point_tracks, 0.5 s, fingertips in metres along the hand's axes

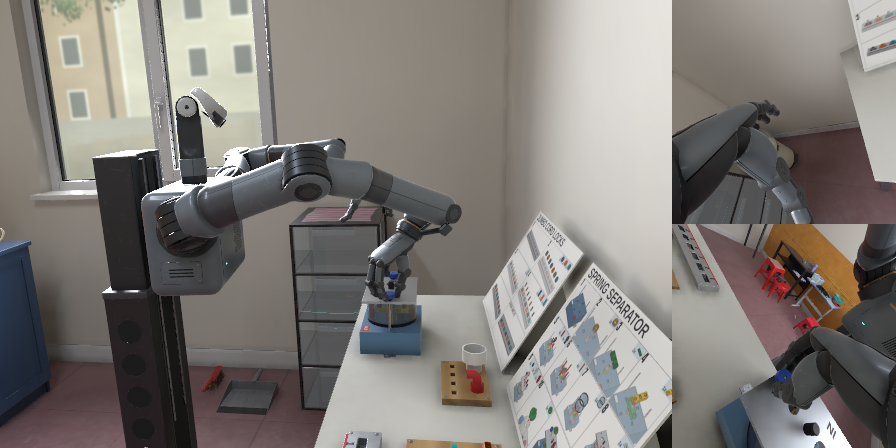R 122 158 1232, 3 98 20, -93 10 -36, 17, tips 17 29 123, 25 61 124, 6 64 124, -13 41 61. L 97 -15 1714, 5 97 22, -94 13 -33, 96, tips 17 32 109, 31 -126 110, 6 -127 111, -20 -126 107. Base. Camera 573, -5 -98 -22
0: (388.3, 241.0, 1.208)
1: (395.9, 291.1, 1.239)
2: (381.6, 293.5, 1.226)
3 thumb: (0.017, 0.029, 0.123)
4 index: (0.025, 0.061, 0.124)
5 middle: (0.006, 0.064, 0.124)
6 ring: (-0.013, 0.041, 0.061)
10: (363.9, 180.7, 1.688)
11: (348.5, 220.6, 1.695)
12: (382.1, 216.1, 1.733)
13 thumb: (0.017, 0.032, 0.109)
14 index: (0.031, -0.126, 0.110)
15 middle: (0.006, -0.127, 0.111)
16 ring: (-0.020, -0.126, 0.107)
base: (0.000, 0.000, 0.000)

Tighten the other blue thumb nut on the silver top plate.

0: (388.2, 240.4, 1.210)
1: (392.9, 291.2, 1.236)
2: (384.0, 292.1, 1.232)
3 thumb: (0.022, 0.060, 0.110)
4 index: (0.024, 0.045, 0.117)
5 middle: (0.006, 0.046, 0.116)
6 ring: (-0.013, 0.042, 0.056)
10: (363.9, 180.8, 1.689)
11: (348.5, 220.7, 1.696)
12: (382.1, 216.2, 1.734)
13 thumb: (0.017, 0.032, 0.110)
14 index: (0.031, -0.125, 0.110)
15 middle: (0.006, -0.127, 0.112)
